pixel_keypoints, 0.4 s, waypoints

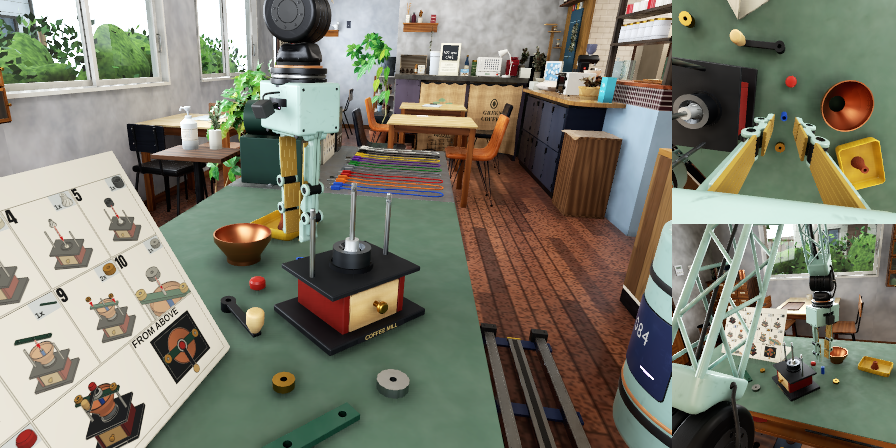R -64 -2 813, -2 94 34, -61 -28 74, 39. Camera 380, 2 -94 -34

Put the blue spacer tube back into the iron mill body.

R463458529473561529454544527
